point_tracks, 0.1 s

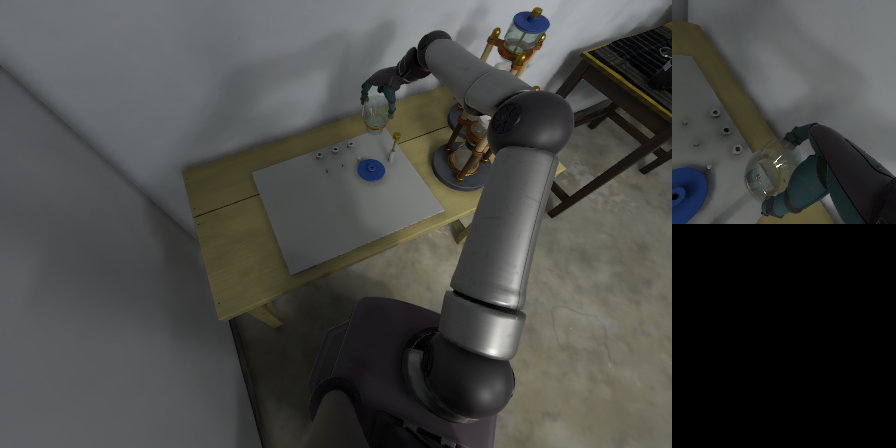R 126 -352 836, 0 44 90, -75 -59 29, 82, tips 15 -2 125, 24 95 126, 6 95 125, -10 41 57, -22 42 51. Camera 748, 0 -45 -89
0: (383.2, 68.2, 0.729)
1: (390.7, 113.9, 0.821)
2: (363.7, 98.1, 0.851)
3: (0.015, -0.002, 0.125)
4: (0.024, 0.095, 0.126)
5: (0.006, 0.095, 0.125)
6: (-0.010, 0.041, 0.057)
7: (-0.022, 0.042, 0.051)

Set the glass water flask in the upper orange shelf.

0: (394.1, 42.6, 0.665)
1: (398.7, 94.2, 0.759)
2: (373.7, 80.0, 0.785)
3: (0.016, 0.018, 0.126)
4: (0.023, 0.085, 0.127)
5: (0.006, 0.085, 0.125)
7: (-0.021, 0.041, 0.052)
